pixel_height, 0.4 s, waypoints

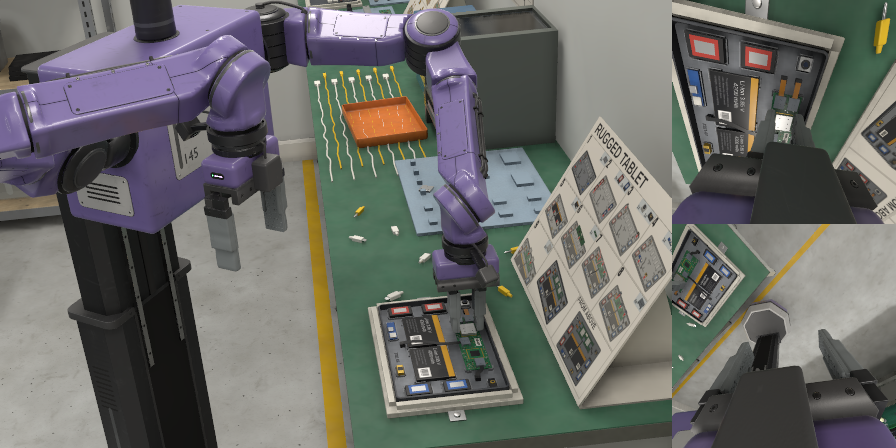R -148 549 1023, 0 100 0, -49 0 -87, 94. L 137 848 1256, 0 100 0, 100 0 7, 26. Base. Camera 882, -4 46 88, 100 8 0

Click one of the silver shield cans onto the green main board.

R251238333 L466320038500500501474 B500500500
